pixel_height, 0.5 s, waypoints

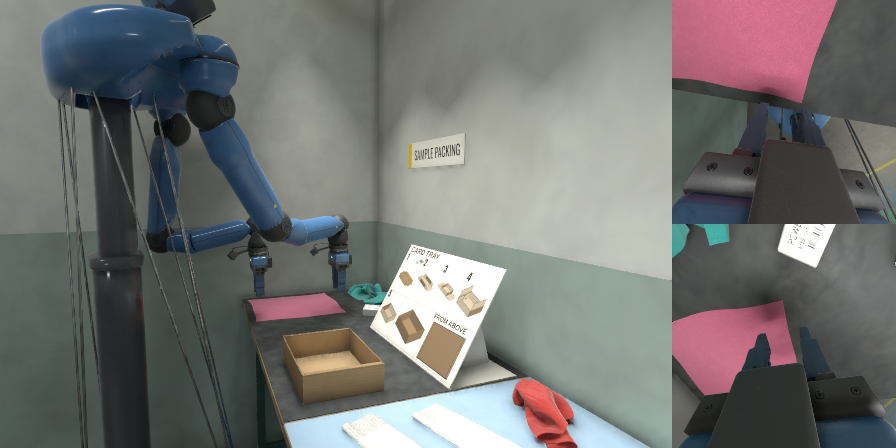R 9 362 1413, 2 100 1, 31 0 -95, 40. L -267 361 1363, 1 100 1, 31 1 -95, 40. Base. Camera 462, 0 10 100, 100 1 0

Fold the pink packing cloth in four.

R338284097499502502500 L259291097499501501500 B500500500
